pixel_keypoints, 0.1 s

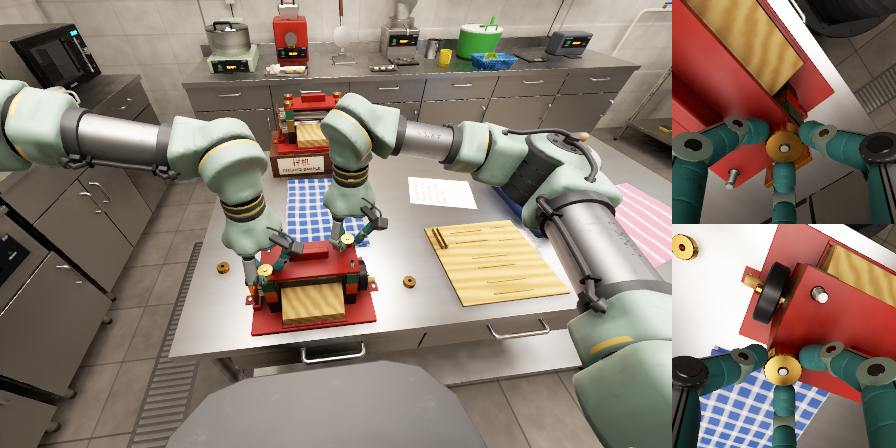R 23 29 559, 0 71 70, -100 1 -1, 28, tips 0 -22 147, 19 11 146, -19 11 146. L -134 85 503, 0 71 70, -5 70 -71, 28, tips 0 22 146, 20 -10 147, -19 -11 146. Base. Head -7 45. Camera 570, 0 -71 -71

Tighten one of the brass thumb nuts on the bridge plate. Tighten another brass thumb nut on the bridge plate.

R512447491521508512501525471t500499500i502500500m499501500 L412494490433578494421549490t500502500i500499500m498500500 B500500500
